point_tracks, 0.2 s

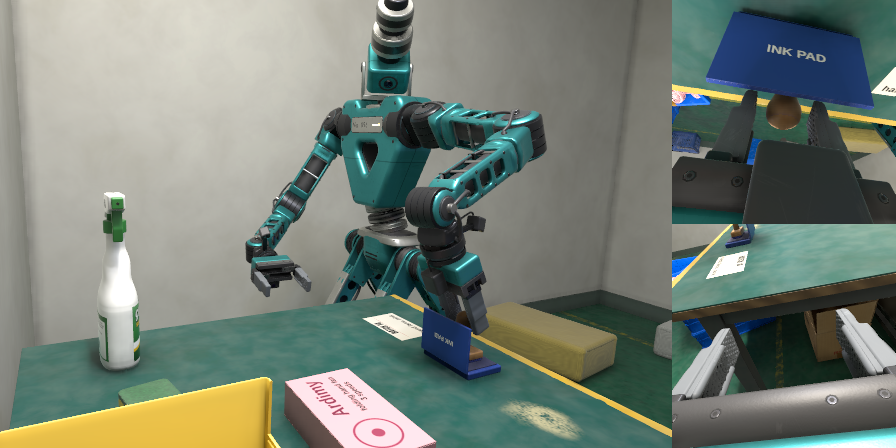R -114 148 1178, 46 36 -81, -88 5 -48, 92. L 215 155 826, 35 87 36, -48 -16 86, 50. Camera 362, 4 -99 -17
0: (268.0, 264.0, 1.275)
1: (307.9, 283.3, 1.205)
2: (263.7, 288.5, 1.151)
10: (445.6, 256.1, 0.783)
11: (450.8, 310.7, 0.856)
12: (480.8, 324.6, 0.796)

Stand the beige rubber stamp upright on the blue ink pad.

0: (268.0, 264.0, 1.275)
1: (307.8, 283.3, 1.205)
2: (263.7, 288.5, 1.151)
10: (445.3, 248.0, 0.780)
11: (449.0, 302.9, 0.857)
12: (482.6, 317.8, 0.789)
